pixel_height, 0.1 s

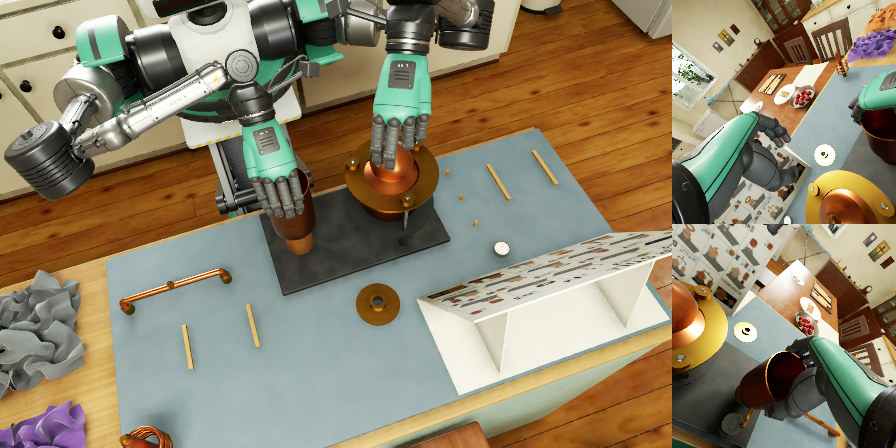R -130 709 503, 0 100 0, 32 0 -95, 76, tips 14 2 125, 21 92 125, 4 93 125, -12 88 122, -28 90 109. L 39 586 485, -2 99 -14, 18 14 97, 37, tips 16 -20 124, 24 -73 126, 6 -73 125, -9 -40 66, -21 -39 59. Base. Camera 929, -6 85 52, 100 7 0

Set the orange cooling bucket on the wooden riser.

R287187219500500500485t500542495i498474499m500485498r501494500l500500500 L386146342500500500499t500500500m500500500r500500500l501500500 B500500500
